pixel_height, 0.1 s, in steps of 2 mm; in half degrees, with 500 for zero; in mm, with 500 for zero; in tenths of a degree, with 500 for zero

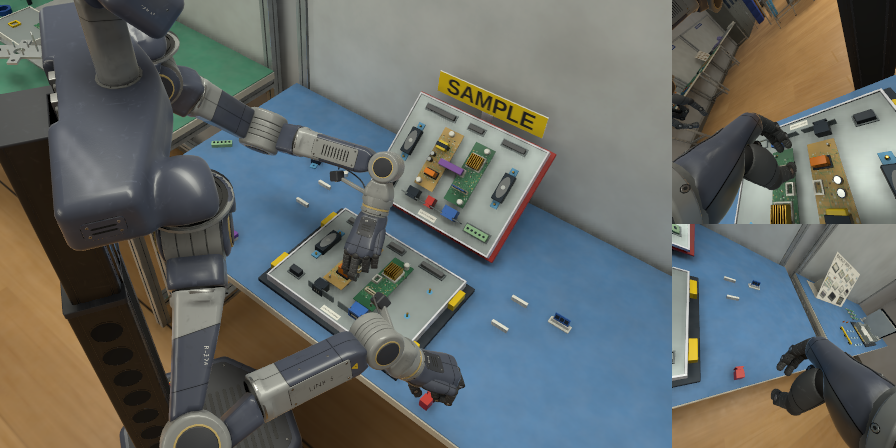R 178 1025 553, 0 100 0, 99 0 14, 28, tips 15 25 124, 24 68 125, 6 69 125, -10 41 66, -21 39 59. L 53 1073 879, -1 100 0, 38 1 92, 22, tips 16 -29 124, 23 -65 125, 6 -67 124, -10 -40 66, -21 -39 59. Base. Camera 1978, 1 73 68, 100 -1 0

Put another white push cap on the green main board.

R429389477500500500501t500500500m500500500r500500500l501500500 L354251452501481501503t500503500i500498500m500499501r500500501l500500501 B500500500
